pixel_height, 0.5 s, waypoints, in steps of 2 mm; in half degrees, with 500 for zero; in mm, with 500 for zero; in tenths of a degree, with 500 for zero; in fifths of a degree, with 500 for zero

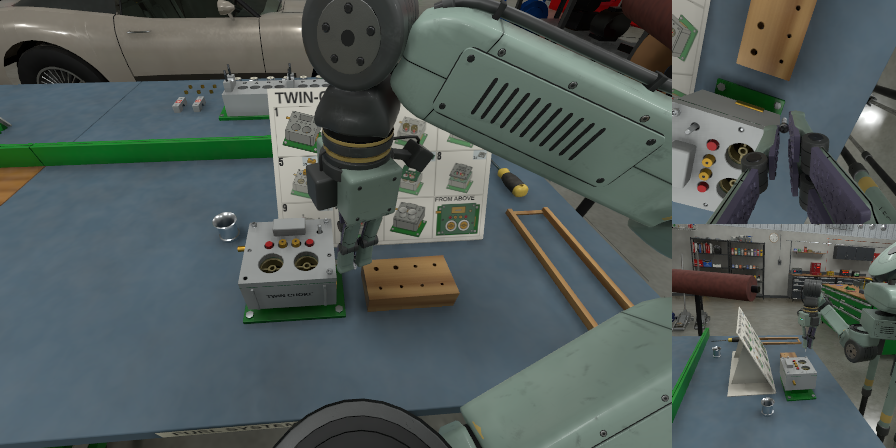R 20 290 241, 0 100 0, 39 0 -92, 8. Base. Head 13 45. Camera 1316, 0 70 71, 100 0 0

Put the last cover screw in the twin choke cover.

R307258513500418501498 B500500500
